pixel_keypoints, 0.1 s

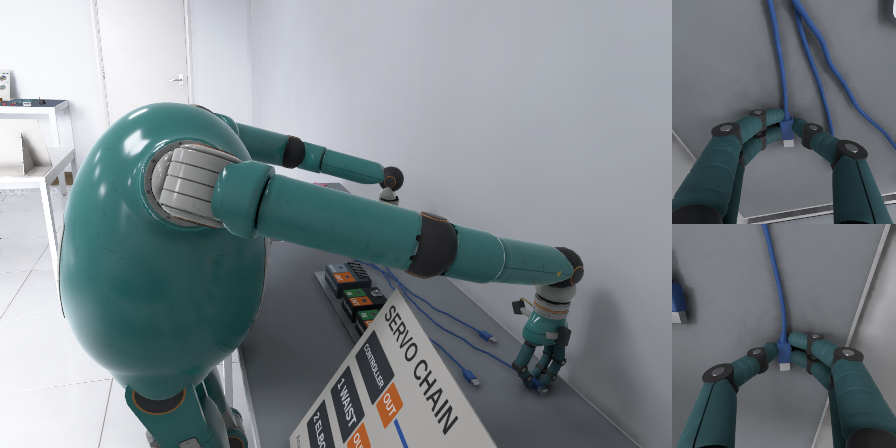R 378 295 908, -5 94 35, 91 -10 41, 10, tips 0 -14 144, 12 13 145, -12 13 145. L 142 91 1435, -6 93 35, -100 -7 0, 8, tips 0 17 145, 12 -8 145, -12 -8 146. Base. Camera 582, 5 -94 -34

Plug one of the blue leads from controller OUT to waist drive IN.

R709640498692723500700720496t500509496i500492497m500492497 L551485498544541498550541498t500481492i500511494m500513494 B500500500
